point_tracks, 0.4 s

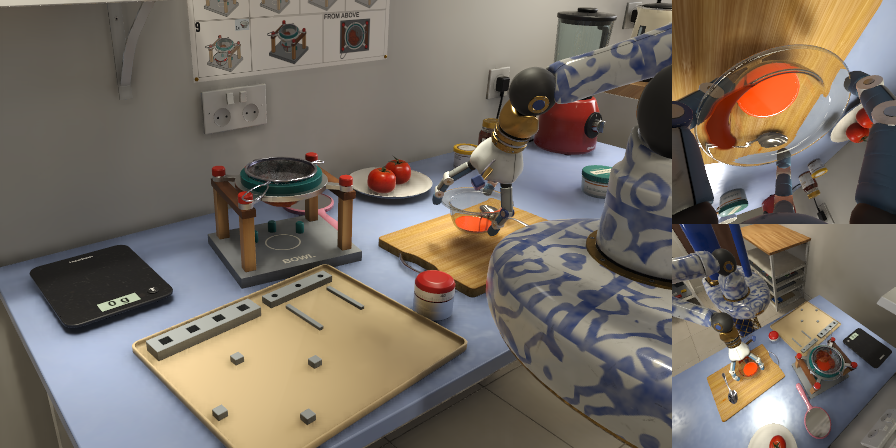R 255 -35 1129, -20 68 71, -42 -71 56, 111, tips 0 -60 147, 60 34 148, -54 30 147. Base. Camera 526, 1 -91 -42
0: (499.5, 154.8, 1.044)
1: (494.1, 229.9, 1.092)
2: (455.2, 180.2, 1.166)
3: (0.000, -0.060, 0.147)
4: (0.060, 0.034, 0.148)
5: (-0.054, 0.030, 0.147)
base: (0.000, 0.000, 0.000)

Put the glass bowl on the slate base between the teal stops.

0: (468.6, 160.3, 1.004)
1: (461.5, 234.6, 1.057)
2: (427.8, 188.2, 1.121)
3: (0.000, -0.046, 0.147)
4: (0.037, 0.022, 0.149)
5: (-0.031, 0.018, 0.146)
